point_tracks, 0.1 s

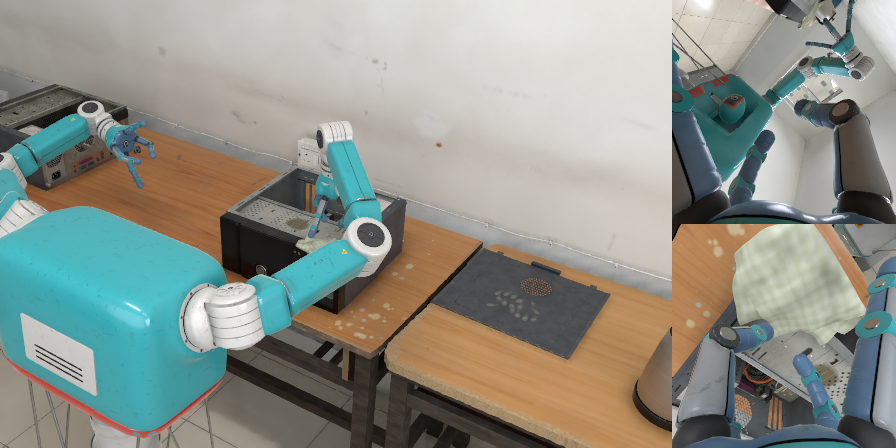R -8 -9 1786, -3 85 52, -84 -30 45, 29, tips 0 -21 123, 90 0 114, 0 21 123, -92 0 112. L -482 -167 1910, 74 52 -41, 64 -38 67, 30, tips 0 22 123, 96 0 108, 0 -21 123, -96 0 108. Camera 1137, 3 -85 -52
0: (332.9, 174.0, 1.723)
1: (340.6, 222.4, 1.775)
2: (323.0, 216.2, 1.797)
3: (0.000, -0.021, 0.123)
4: (0.090, 0.000, 0.114)
5: (0.000, 0.021, 0.123)
6: (-0.092, 0.000, 0.112)
10: (113.9, 133.9, 1.960)
11: (151.5, 153.5, 1.927)
12: (135.6, 159.8, 1.894)
13: (0.000, 0.022, 0.123)
14: (0.096, 0.000, 0.108)
15: (0.000, -0.021, 0.123)
16: (-0.096, 0.000, 0.108)

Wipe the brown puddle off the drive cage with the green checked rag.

0: (333.0, 174.3, 1.724)
1: (340.7, 222.6, 1.775)
2: (323.0, 216.4, 1.798)
3: (0.000, -0.022, 0.124)
4: (0.093, 0.000, 0.111)
6: (-0.096, 0.000, 0.108)
10: (114.0, 134.1, 1.960)
11: (151.7, 153.6, 1.927)
12: (135.6, 160.0, 1.894)
13: (0.000, 0.022, 0.124)
15: (0.000, -0.022, 0.124)
